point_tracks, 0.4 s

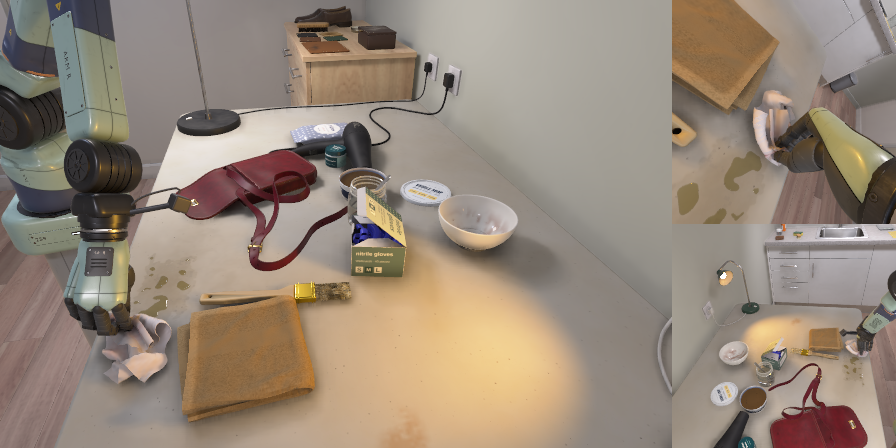R -329 150 631, -17 74 65, 15 67 -73, 0, tips 15 40 125, 22 52 126, 4 51 125, -13 47 121, -27 49 109. Camera 497, 0 -83 -56
0: (106.6, 268.0, 0.553)
1: (123.2, 314.9, 0.638)
2: (120.3, 325.8, 0.624)
3: (0.015, 0.040, 0.125)
4: (0.022, 0.052, 0.126)
5: (0.004, 0.051, 0.125)
6: (-0.013, 0.047, 0.121)
7: (-0.027, 0.049, 0.109)

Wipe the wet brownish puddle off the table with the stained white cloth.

0: (124.1, 257.7, 0.571)
1: (137.8, 305.0, 0.656)
2: (134.6, 315.4, 0.641)
3: (0.017, 0.059, 0.117)
4: (0.020, 0.039, 0.121)
5: (0.004, 0.047, 0.123)
